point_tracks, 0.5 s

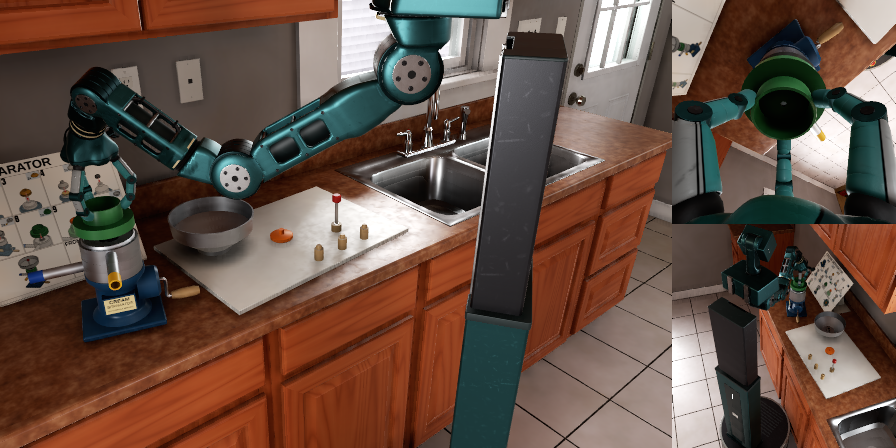R -454 -37 1110, -1 89 46, 75 31 -58, 66, tips 0 -42 152, 36 21 152, -35 20 151. Base. Camera 752, 1 -89 -46
0: (87.6, 144.5, 1.055)
1: (88.4, 197.3, 1.135)
2: (111.2, 210.3, 1.085)
3: (0.000, -0.042, 0.152)
4: (0.036, 0.021, 0.152)
5: (-0.035, 0.020, 0.151)
base: (0.000, 0.000, 0.000)

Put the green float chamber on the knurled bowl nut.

0: (90.6, 155.0, 1.065)
1: (93.0, 207.7, 1.142)
2: (111.8, 218.7, 1.100)
3: (0.000, -0.008, 0.138)
4: (-0.004, -0.002, 0.131)
5: (0.004, -0.002, 0.131)
